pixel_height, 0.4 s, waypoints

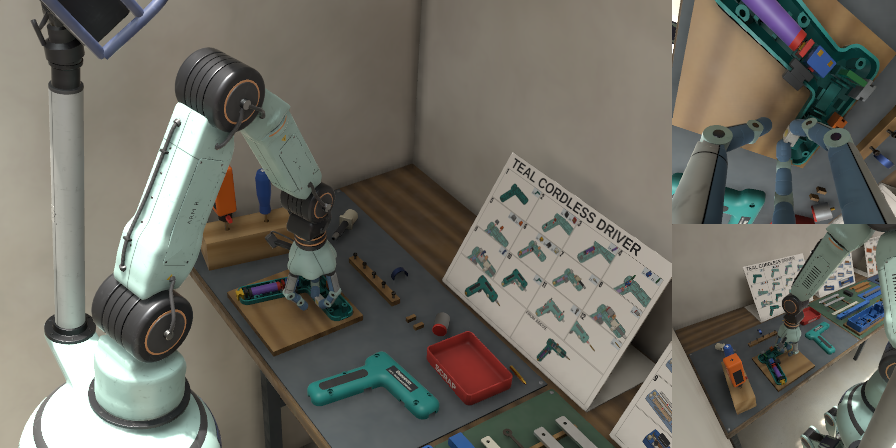R -41 1221 1406, 4 100 7, 87 -7 49, 22, tips 0 -24 146, 15 8 147, -14 8 147. Base. Camera 1263, 0 59 80, 100 0 0

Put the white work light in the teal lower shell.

R314298040500500500485t500501500i488499495m512499495 B500500500
